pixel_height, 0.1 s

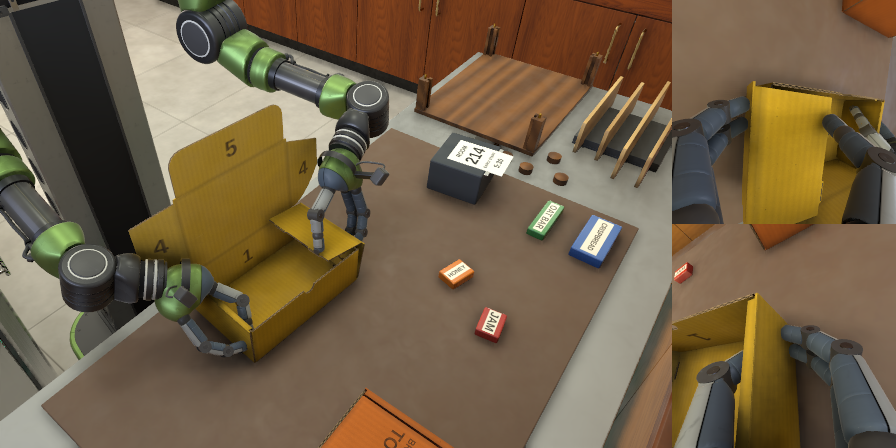R -145 685 470, 70 63 -32, -62 32 -71, 5, tips 0 -14 144, 12 5 143, -12 11 146. L 2 637 636, -5 81 -58, -60 -49 -63, 75, tips 0 49 145, 12 -42 146, -12 -44 146. Base. Camera 733, 0 68 73, 100 0 0

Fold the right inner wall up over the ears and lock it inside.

R240339049500500500495t500513495i500485493m500496499 L338238099500500499485t500494501i500504500m500504501
